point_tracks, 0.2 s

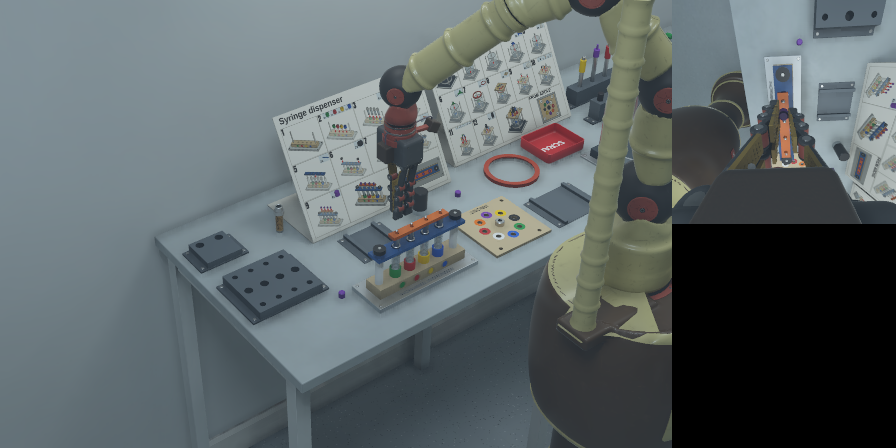R 129 -37 2146, 2 80 60, -59 -47 65, 12. Base. Camera 1460, -1 -81 -59
0: (398.6, 155.7, 2.074)
1: (402.7, 208.4, 2.136)
2: (392.8, 201.2, 2.157)
base: (0.000, 0.000, 0.000)

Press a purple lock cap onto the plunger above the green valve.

0: (396.5, 161.2, 2.080)
1: (398.3, 212.4, 2.145)
2: (392.2, 207.9, 2.158)
